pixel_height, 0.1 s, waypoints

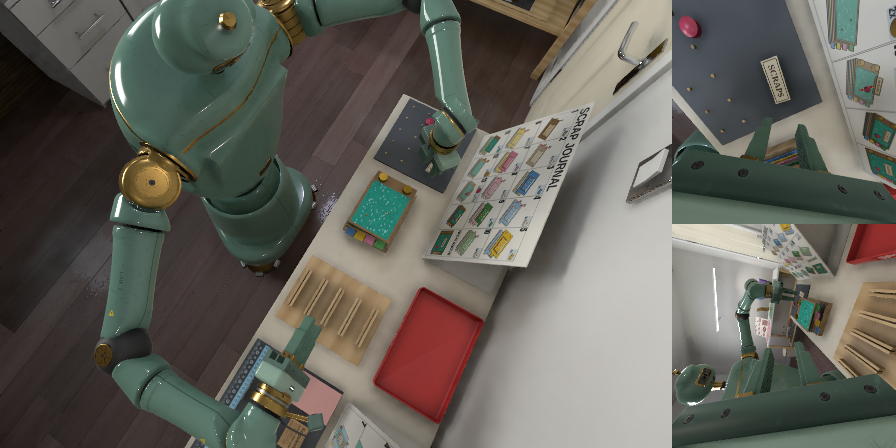R -49 698 24, 46 21 86, 24 90 -35, 30. L 241 851 435, -1 100 1, 36 1 -93, 33. Base. Camera 920, 0 95 31, 100 0 0

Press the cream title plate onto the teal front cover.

R310327223500501500500 L432163054500472499500 B500500500
